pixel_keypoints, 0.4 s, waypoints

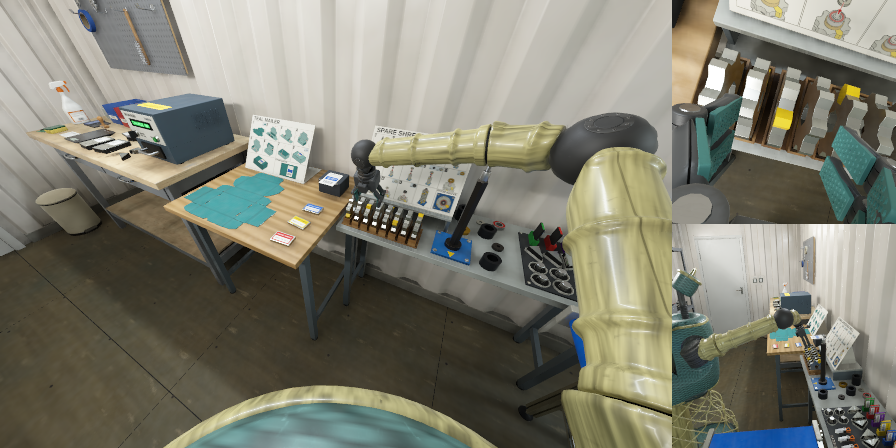R 131 -103 891, 18 49 85, 88 30 -36, 83. Base. Camera 615, 0 -76 -65

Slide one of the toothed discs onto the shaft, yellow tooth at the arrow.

R531443552527468535538473558 B500500500
